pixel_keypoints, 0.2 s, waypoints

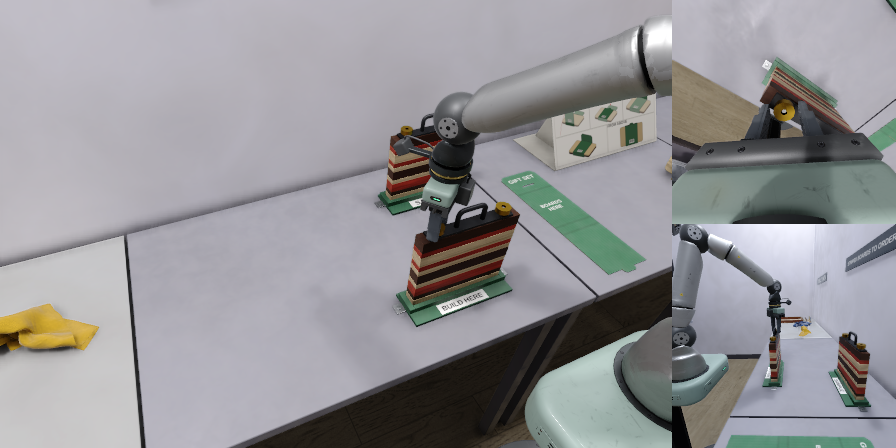R 189 5 811, 1 74 68, 48 -60 64, 40. Camera 777, -1 -74 -68

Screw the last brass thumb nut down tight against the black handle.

R615400462594508450612461482
